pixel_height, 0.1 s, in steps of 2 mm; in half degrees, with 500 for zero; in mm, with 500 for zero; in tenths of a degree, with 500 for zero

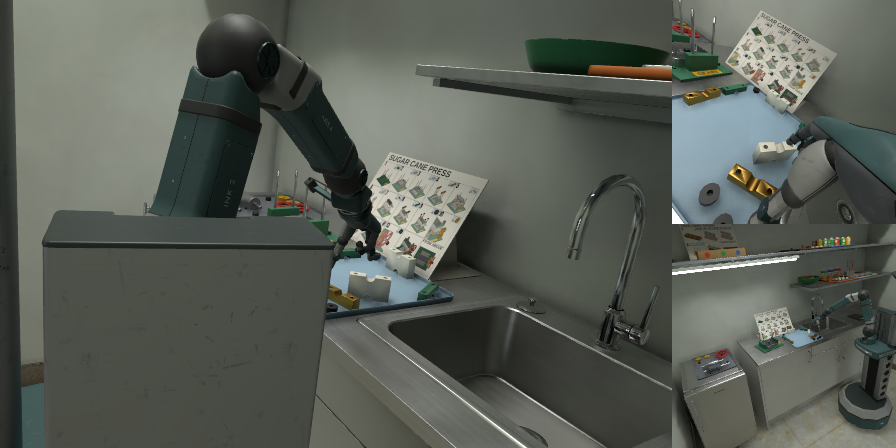R 77 354 1095, -16 97 18, 74 0 67, 72, tips 15 -13 123, 15 106 124, 6 44 74. Base. Camera 1371, 3 25 97, 99 -12 0

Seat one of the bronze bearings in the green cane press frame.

R350266500500500500483t500512502i499489502m500500501 B500500500
